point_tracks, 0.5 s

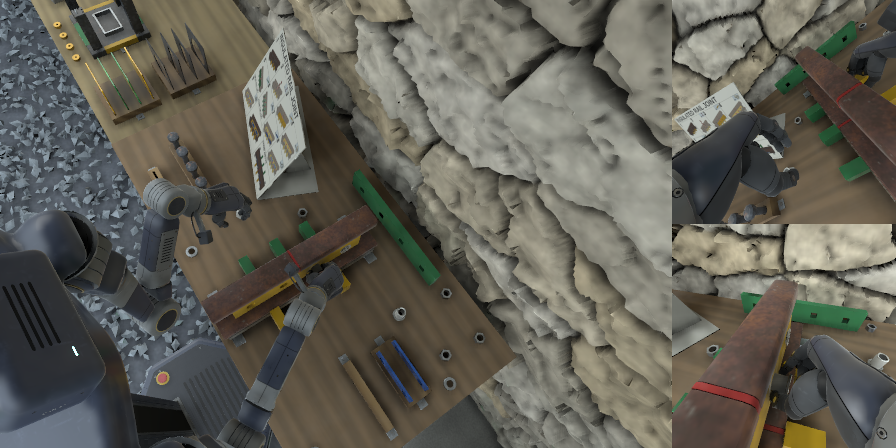R -49 124 1251, -32 -11 94, 87 -43 25, 14, tips 16 26 124, 16 65 126, 6 45 62, -11 43 56, -22 42 51. L -255 -13 1149, -6 40 91, -83 49 -27, 32, tips 15 -23 124, 23 -70 125, 7 -71 125, -10 -40 66, -21 -39 59. Base. Camera 1286, 7 -40 -91
0: (330.9, 278.7, 1.138)
1: (311.7, 271.5, 1.247)
2: (322.6, 265.9, 1.255)
3: (0.016, 0.026, 0.124)
4: (0.016, 0.065, 0.126)
5: (0.006, 0.045, 0.062)
6: (-0.011, 0.043, 0.056)
7: (-0.022, 0.042, 0.051)
10: (225.2, 196.1, 1.039)
11: (223.5, 223.0, 1.142)
12: (242.0, 212.8, 1.156)
13: (0.015, -0.023, 0.124)
14: (0.023, -0.070, 0.125)
15: (0.007, -0.071, 0.125)
16: (-0.010, -0.040, 0.066)
17: (-0.021, -0.039, 0.059)
base: (0.000, 0.000, 0.000)

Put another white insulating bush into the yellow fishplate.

0: (330.9, 278.6, 1.138)
1: (309.4, 272.6, 1.245)
2: (324.8, 264.8, 1.257)
3: (0.016, 0.016, 0.124)
4: (0.015, 0.074, 0.125)
5: (0.006, 0.045, 0.070)
6: (-0.011, 0.040, 0.064)
7: (-0.021, 0.039, 0.056)
10: (225.2, 196.2, 1.039)
11: (223.5, 223.1, 1.141)
12: (242.1, 212.8, 1.156)
13: (0.014, -0.022, 0.124)
